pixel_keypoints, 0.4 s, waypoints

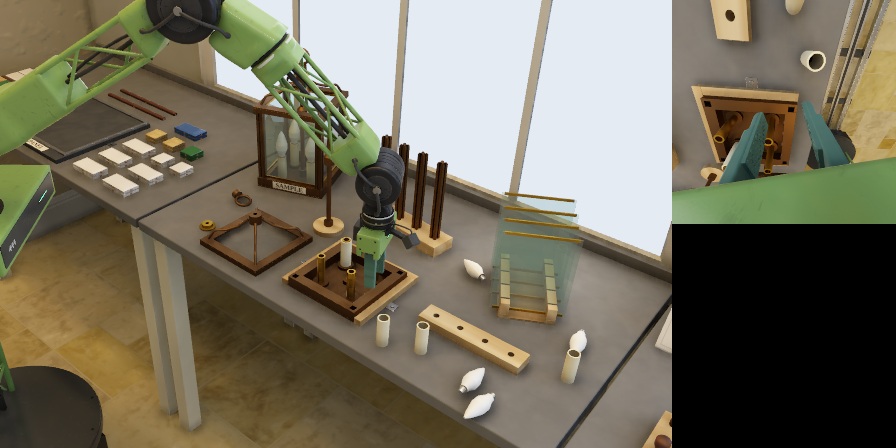R 79 113 1503, -2 84 55, -37 50 -78, 46. Base. Camera 1029, 2 -84 -54

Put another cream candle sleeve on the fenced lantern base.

R551552469553610470541638470 B500500500
